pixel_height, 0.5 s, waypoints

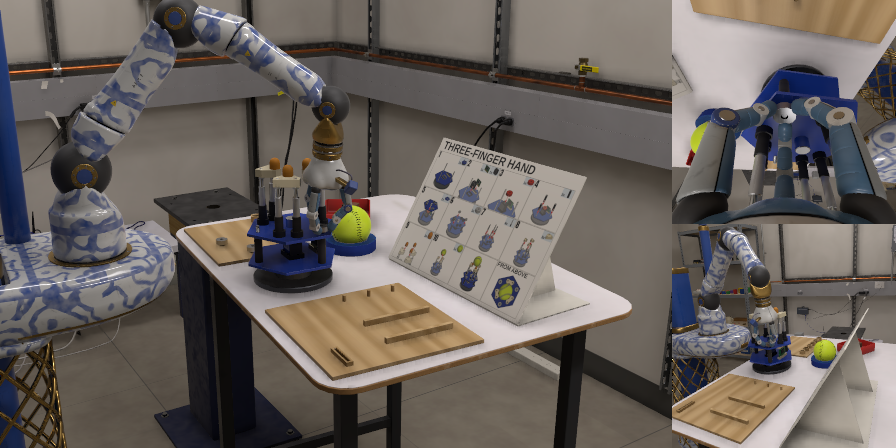R -34 513 1571, -9 99 11, -99 -8 -7, 21, tips 0 -18 146, 17 8 146, -16 11 146. Base. Camera 650, 0 31 95, 100 1 0

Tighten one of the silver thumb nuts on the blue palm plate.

R321223137500504500505t500497500i502501500m497502500 B500500500
